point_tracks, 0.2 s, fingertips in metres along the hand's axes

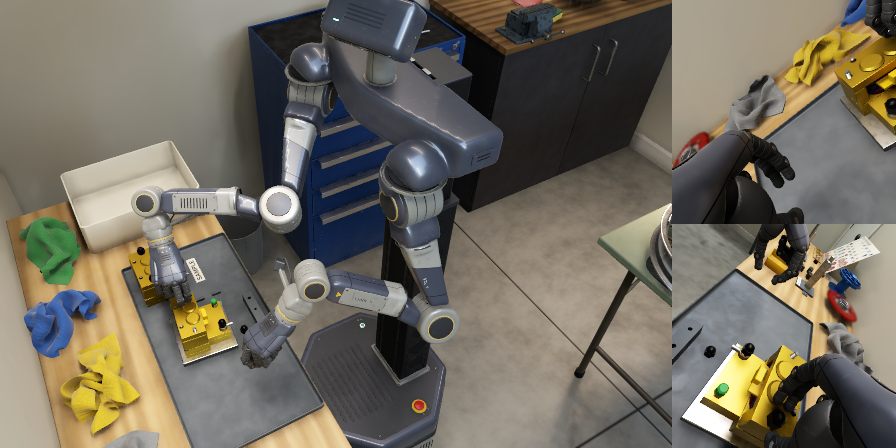R -369 164 1466, 0 70 71, 36 67 -65, 28, tips 15 25 124, 23 68 125, 7 68 125, -10 40 66, -21 39 60. L -156 288 1337, 0 71 71, 88 -34 34, 28, tips 15 -25 124, 23 -68 126, 6 -68 126, -10 -40 66, -22 -39 60. Base. Camera 1272, 0 -71 -71
0: (171.8, 258.6, 1.380)
1: (179.3, 284.1, 1.481)
2: (183.3, 298.8, 1.450)
3 thumb: (0.015, 0.025, 0.124)
4 index: (0.023, 0.068, 0.125)
5 middle: (0.007, 0.068, 0.125)
6 ring: (-0.010, 0.040, 0.066)
7 little: (-0.021, 0.039, 0.060)
10: (259.3, 322.1, 1.252)
11: (273.9, 350.1, 1.345)
12: (253.8, 359.1, 1.329)
13 thumb: (0.015, -0.025, 0.124)
14 index: (0.023, -0.068, 0.126)
15 middle: (0.006, -0.068, 0.126)
16 ring: (-0.010, -0.040, 0.066)
17 little: (-0.022, -0.039, 0.060)
base: (0.000, 0.000, 0.000)

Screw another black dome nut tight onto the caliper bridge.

0: (171.5, 258.5, 1.379)
1: (179.5, 285.3, 1.478)
2: (182.6, 297.4, 1.452)
3 thumb: (0.015, 0.030, 0.124)
4 index: (0.023, 0.063, 0.125)
5 middle: (0.007, 0.064, 0.125)
6 ring: (-0.010, 0.040, 0.065)
10: (259.2, 322.2, 1.253)
11: (273.8, 350.3, 1.346)
12: (253.6, 359.2, 1.329)
17 little: (-0.021, -0.039, 0.060)
